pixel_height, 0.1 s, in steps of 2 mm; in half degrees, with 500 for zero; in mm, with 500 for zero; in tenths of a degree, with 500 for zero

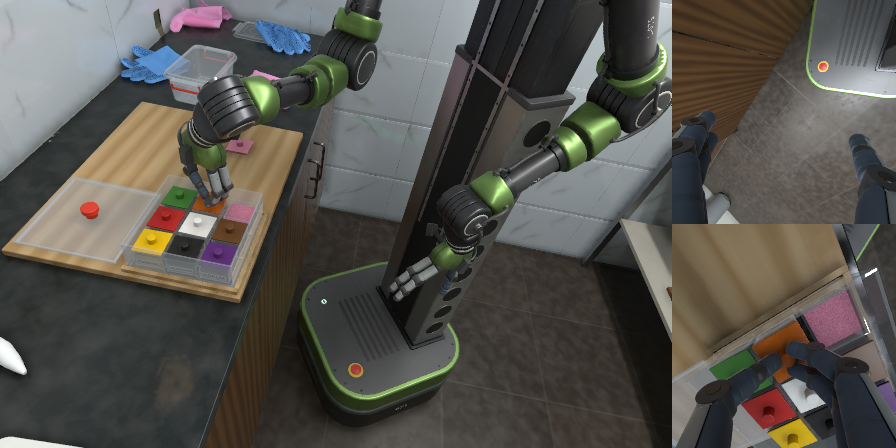R -178 594 637, 0 100 0, 82 0 -57, 4, tips 0 -10 144, 12 11 146, -12 10 146. L 278 751 563, -34 93 -15, 85 37 36, 126, tips 0 75 145, 12 -74 147, -12 -74 147. Base. Camera 1537, 9 71 70, 99 -12 0

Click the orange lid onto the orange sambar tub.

R208191475500500500496t500511495i500490496m500490496 L421289394500500500500 B500500500
